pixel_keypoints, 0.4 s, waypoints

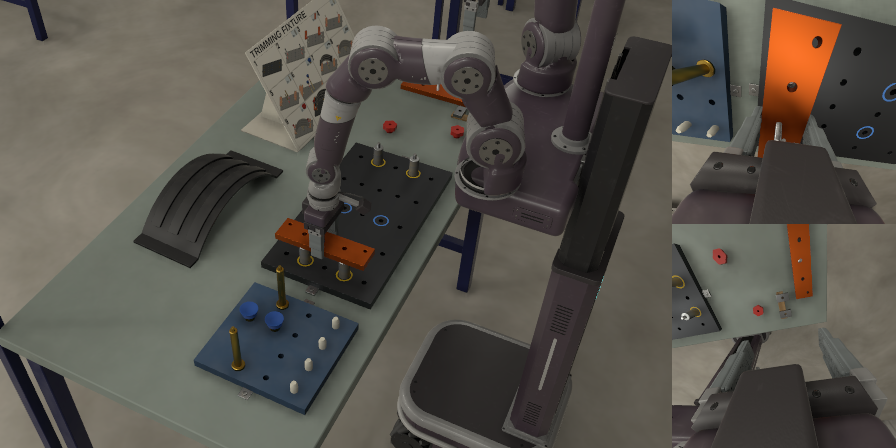R 363 -526 2015, 0 72 70, 45 -62 64, 94. L -25 41 1714, 0 72 69, 46 -62 64, 58. Base. Camera 1320, 0 -72 -69

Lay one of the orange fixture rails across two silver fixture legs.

R643139501630213500645183500 L487470504495516502481544506
